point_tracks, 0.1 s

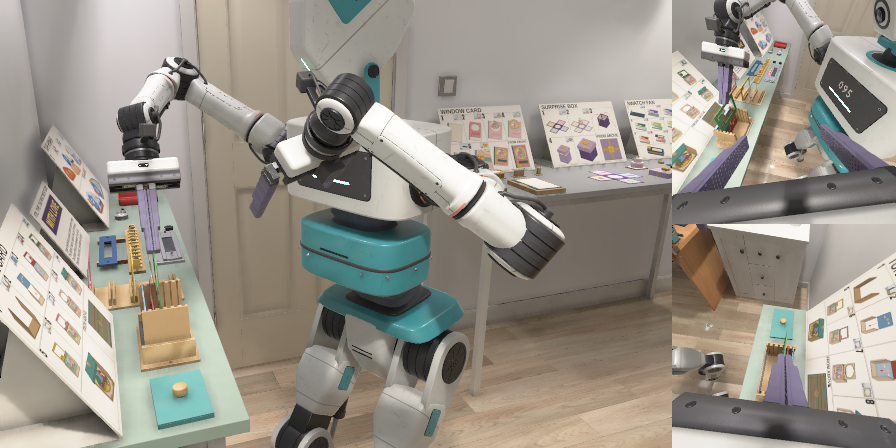R -335 41 1086, 20 94 -27, -94 11 -33, 1. L -72 -51 984, -32 40 86, 79 -38 48, 128. Base. Camera 579, 1 -95 -31
0: (144.5, 184.7, 1.118)
1: (157.8, 244.5, 1.089)
2: (146.1, 245.8, 1.082)
10: (312.7, 156.4, 0.881)
11: (327.2, 176.9, 1.019)
12: (253.4, 208.8, 0.948)
base: (0.000, 0.000, 0.000)

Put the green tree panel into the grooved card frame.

0: (144.8, 188.2, 1.120)
1: (158.0, 248.1, 1.091)
2: (146.7, 249.4, 1.085)
10: (312.8, 156.4, 0.881)
11: (327.2, 177.0, 1.019)
12: (253.5, 208.8, 0.948)
